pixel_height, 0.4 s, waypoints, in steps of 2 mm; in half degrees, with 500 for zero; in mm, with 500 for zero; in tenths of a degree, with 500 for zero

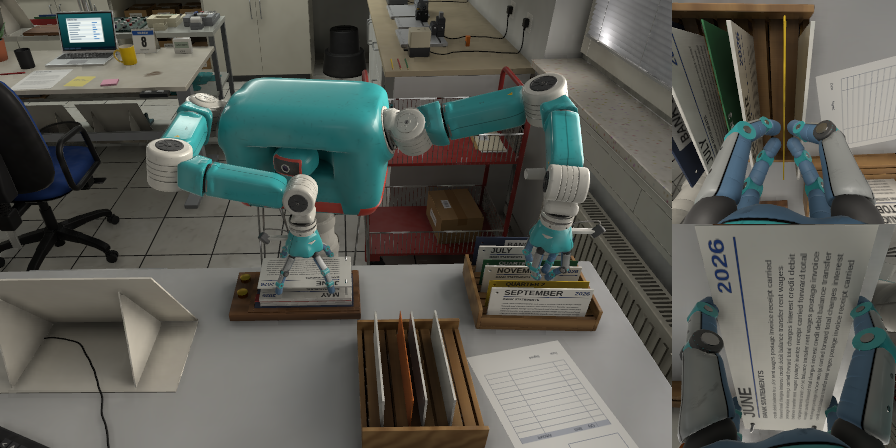R -88 763 885, 0 100 -4, 71 3 71, 126, tips 0 -81 118, 82 0 117, 0 81 117, -83 0 116. L 416 700 808, 0 100 -1, 68 0 -74, 15, tips 0 15 123, 14 0 123, 0 -14 123, -14 0 123. Base. Camera 1583, -1 57 82, 100 2 0

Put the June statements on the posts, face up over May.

R306277406500500500500t500509504i488497506m499489504r513497506 L540274437500500500501t500500500i500500500m500500500r500500500 B500500500
